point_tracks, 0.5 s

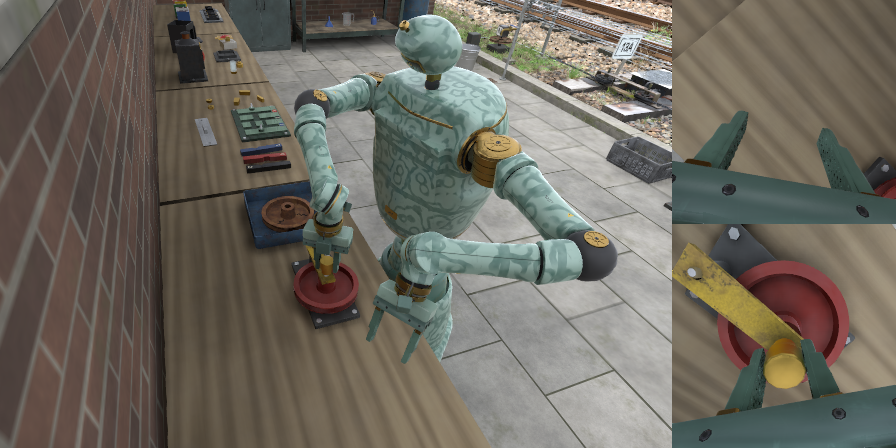R -22 103 1034, -4 77 63, 96 20 -19, 35. L 106 245 832, -30 91 29, -80 -40 45, 72. Base. Camera 842, 4 -78 -63
0: (327.2, 227.6, 0.958)
1: (315.6, 261.8, 1.039)
2: (336.6, 266.5, 1.029)
10: (408.2, 293.1, 0.798)
11: (368.7, 332.6, 0.853)
12: (407.5, 356.7, 0.812)
base: (0.000, 0.000, 0.000)

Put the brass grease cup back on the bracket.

0: (328.2, 228.0, 0.961)
1: (318.4, 262.6, 1.041)
2: (335.5, 266.5, 1.032)
10: (407.8, 293.4, 0.798)
11: (368.3, 332.9, 0.853)
12: (407.1, 357.0, 0.812)
